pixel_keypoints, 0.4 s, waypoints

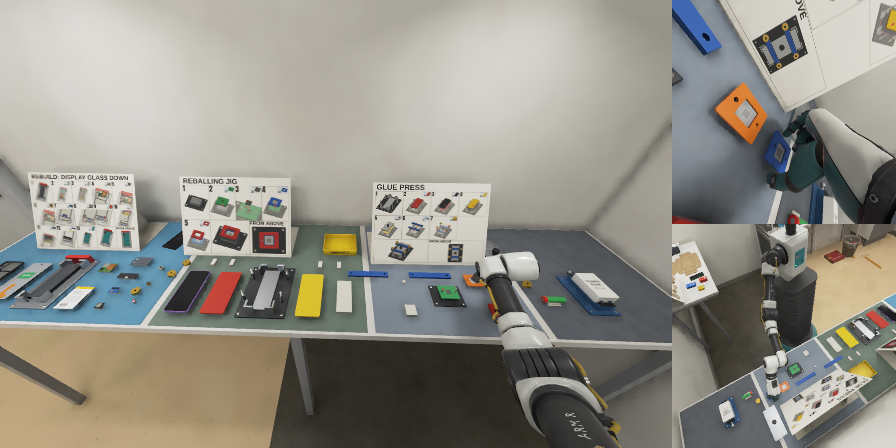R 562 192 812, 47 71 52, 3 -61 79, 41, tips 14 8 124, 15 85 125, 6 44 75, -10 41 66, -22 39 60. Base. Camera 657, 0 -80 -60

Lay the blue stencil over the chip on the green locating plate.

R658549500666591505658574495t500505500i500494500m500500500r500500499l500500500 B500500500
